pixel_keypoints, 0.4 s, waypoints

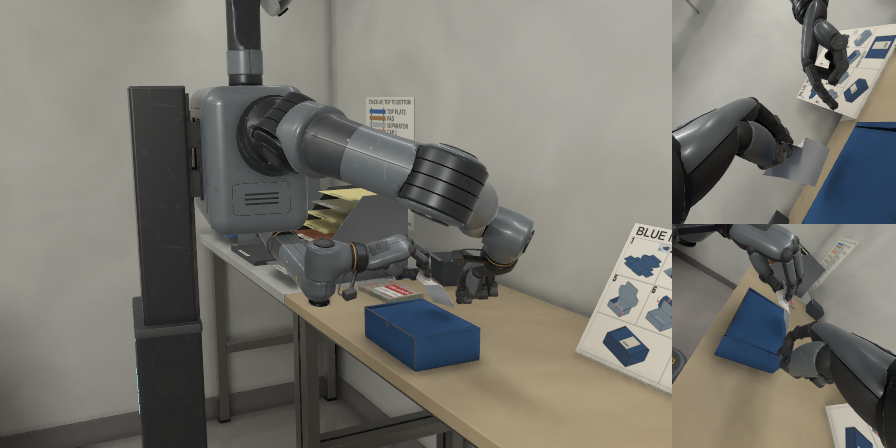R 268 168 1374, 1 95 30, -11 -30 95, 0, tips 35 77 94, 30 110 121, 6 40 65, -13 38 59. L 181 102 1503, 68 48 56, -69 67 27, 0, tips 17 -42 122, 24 -54 123, 6 -50 124, -13 -49 121. Base. Camera 1344, -2 -98 -18

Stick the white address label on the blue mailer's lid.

R641542500t500499500i500500500m500500501r500500500 L544539499577582501586571498t502489495i499507497m500505497r500500500 B500500500
